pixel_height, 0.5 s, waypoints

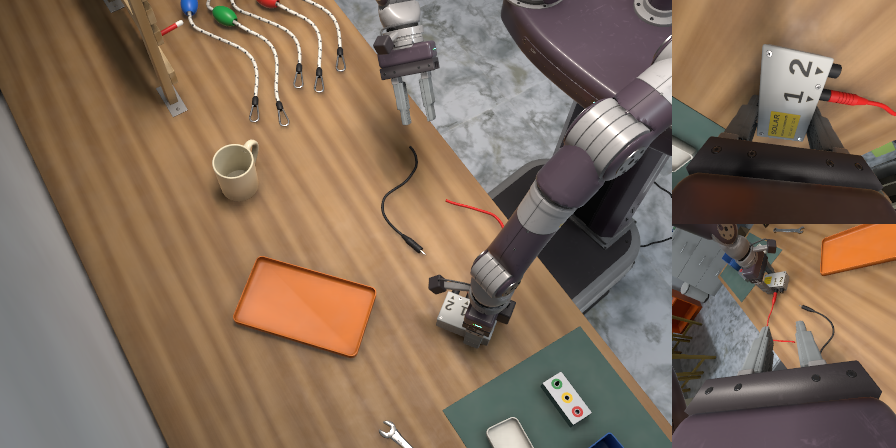R 97 1124 803, 17 63 -76, -94 33 6, 34. L 203 1334 491, 0 100 -1, 42 1 91, 64. Camera 1350, -4 88 46, 100 4 0

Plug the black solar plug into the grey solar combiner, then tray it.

R418143196522459505500 L478323016500500500522
